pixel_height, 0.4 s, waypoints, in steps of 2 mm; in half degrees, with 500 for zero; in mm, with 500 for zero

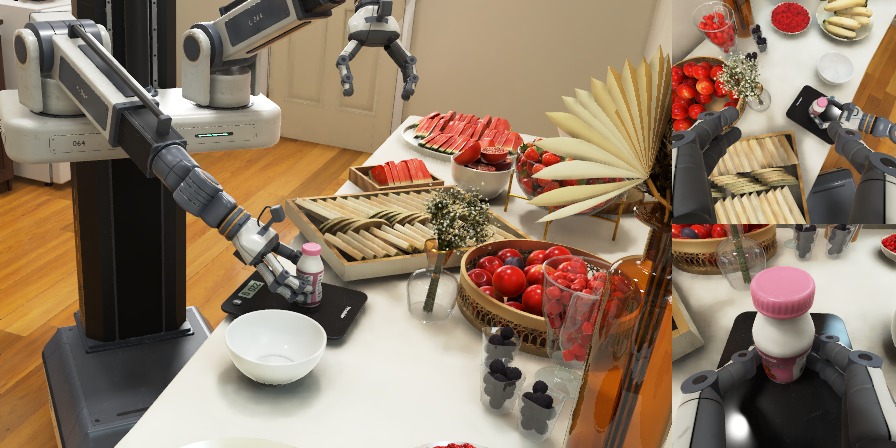R 1 627 1143, 81 54 -24, -26 -4 -96, 35, tips 0 -27 145, 12 24 147, -12 26 147. L 100 314 1296, 13 78 -61, -98 0 -21, 89, tips 0 54 146, 12 -53 147, -12 -52 147. Camera 1437, 3 41 91, 100 -8 0

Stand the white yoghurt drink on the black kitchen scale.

R306284405500500500505t500497500i500503500m500503500 L378088562500500500501t500500500i500500500m500499500
